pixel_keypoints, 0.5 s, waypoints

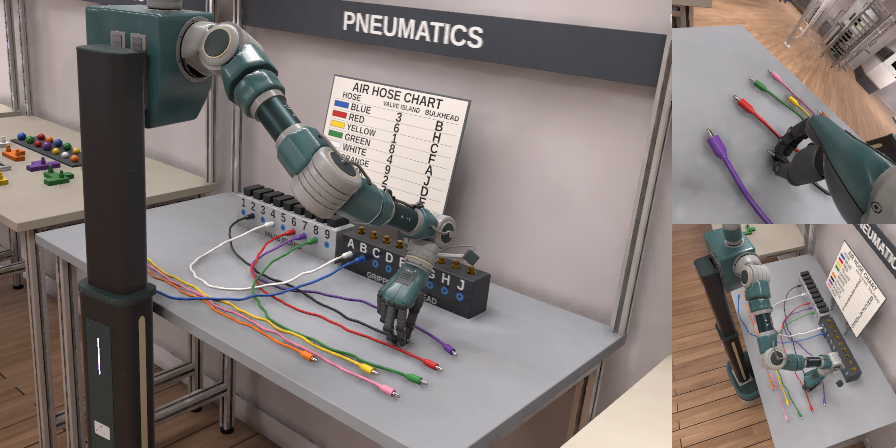R 135 223 1526, -5 94 32, -62 22 -76, 13, tips 15 34 125, 24 61 126, 6 64 125, -10 40 66, -21 39 59. Base. Camera 714, 6 -94 -32

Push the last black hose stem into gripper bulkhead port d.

R571584501568663497563669504t502518493i498490496m500492497r500500497l501500497 B500500500
